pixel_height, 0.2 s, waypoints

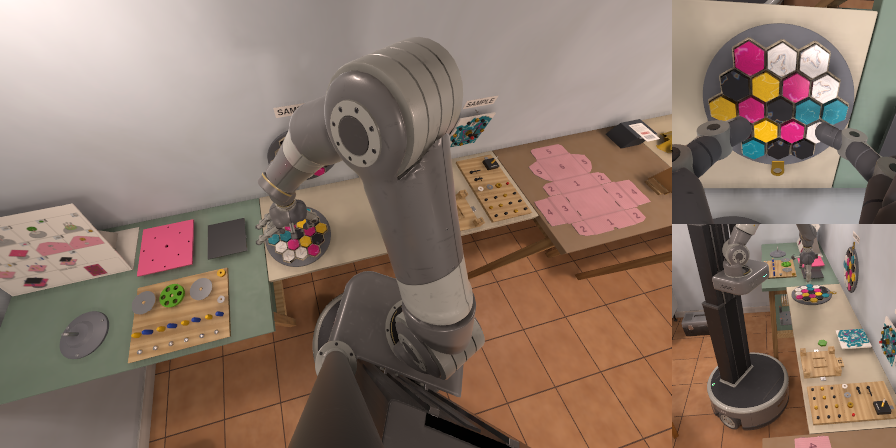R -152 737 337, -4 100 0, -97 -4 -24, 64, tips 0 -45 170, 30 123 158, 0 42 171, -30 120 161. Base. Head 19 64. Camera 878, 0 90 43, 100 0 0

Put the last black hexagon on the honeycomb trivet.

R292229171499499502497t500502498i500500500m500499499r500504496 B501500500 E500500
